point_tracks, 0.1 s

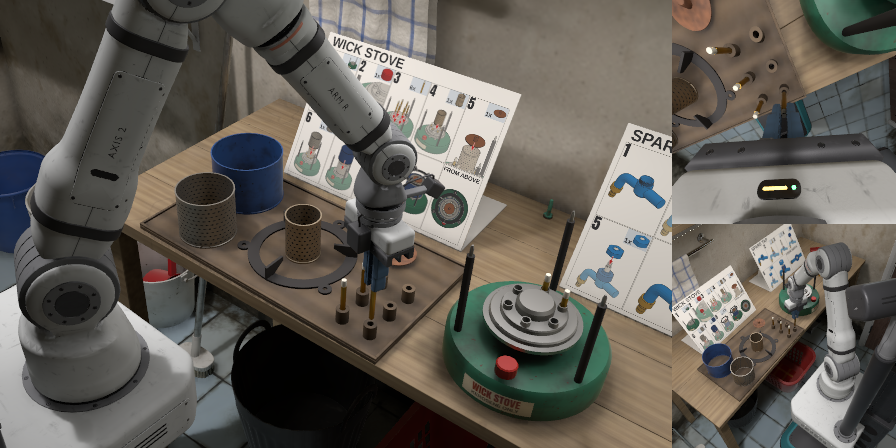R 58 84 1162, -3 80 60, 53 52 -67, 8. Base. Camera 884, 4 -80 -60
0: (378.8, 214.5, 1.089)
1: (368.7, 273.4, 1.171)
2: (379.1, 283.9, 1.153)
base: (0.000, 0.000, 0.000)

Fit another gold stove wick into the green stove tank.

0: (392.3, 189.9, 1.069)
1: (382.3, 253.0, 1.148)
2: (390.6, 260.3, 1.135)
